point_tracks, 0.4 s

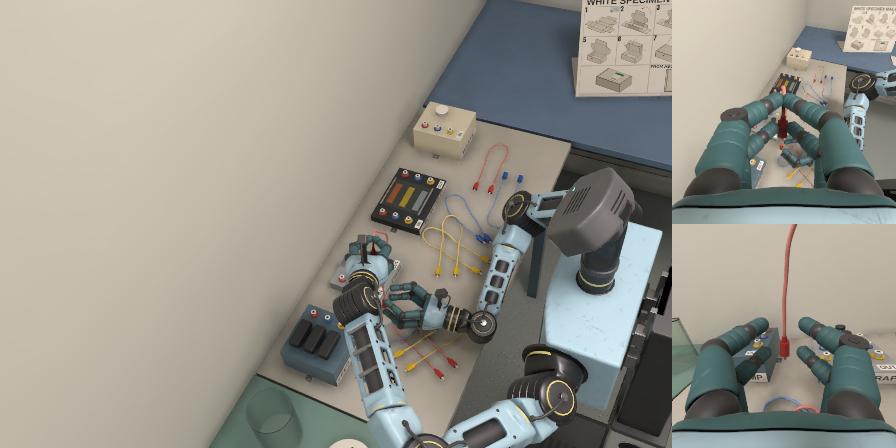R 135 185 1758, -94 -26 22, 34 -68 65, 30, tips 19 -23 131, 19 23 131, -19 23 131, -19 -23 131. L 77 51 1510, 18 -44 88, 98 2 -19, 0, tips 18 5 132, 19 -7 133, -19 -13 131, -19 10 132. Base. Camera 1615, -13 -62 -77
0: (439.3, 314.2, 1.732)
1: (388.0, 307.4, 1.742)
2: (394.0, 292.0, 1.774)
3: (0.019, -0.023, 0.131)
4: (0.019, 0.023, 0.131)
5: (-0.019, 0.023, 0.131)
6: (-0.019, -0.023, 0.131)
10: (363.9, 277.0, 1.405)
11: (376.9, 247.6, 1.508)
12: (367.3, 247.3, 1.512)
13: (0.018, 0.005, 0.132)
14: (0.019, -0.007, 0.133)
15: (-0.019, -0.013, 0.131)
16: (-0.019, 0.010, 0.132)
base: (0.000, 0.000, 0.000)

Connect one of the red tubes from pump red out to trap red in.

0: (438.4, 313.5, 1.732)
1: (387.1, 306.9, 1.742)
2: (393.1, 291.5, 1.775)
10: (363.9, 277.0, 1.405)
11: (376.9, 247.6, 1.508)
12: (367.3, 247.4, 1.512)
13: (0.019, -0.002, 0.128)
14: (0.019, 0.006, 0.127)
15: (-0.019, -0.003, 0.128)
16: (-0.019, -0.001, 0.128)
